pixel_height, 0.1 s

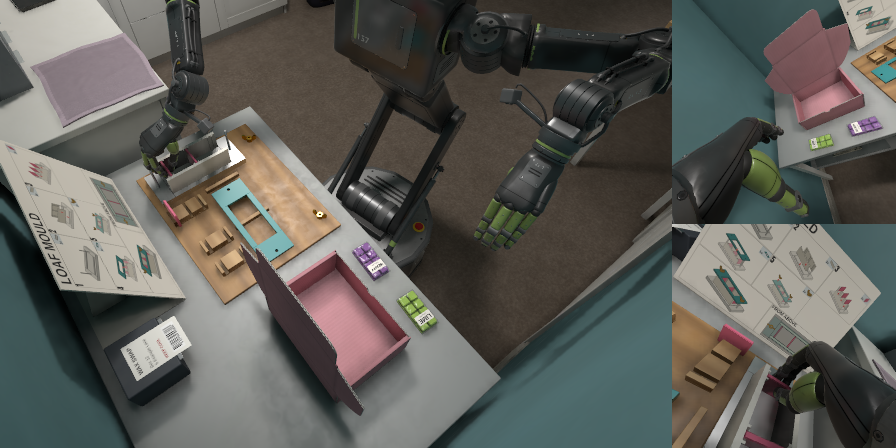R -400 869 692, -9 99 -7, -79 -11 -61, 3, tips 15 37 124, 24 55 126, 6 55 126, -10 42 58, -22 41 53. L 310 653 429, 0 100 0, 63 0 78, 96, tips 15 12 123, 21 -106 124, 4 -106 125, -13 -107 122, -28 -104 102. Base. Camera 942, 2 85 53, 100 -3 0

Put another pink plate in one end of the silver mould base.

R166169073500500500506t500496500i500504500m500504500l501500499 L496214289500500500500 B500500500
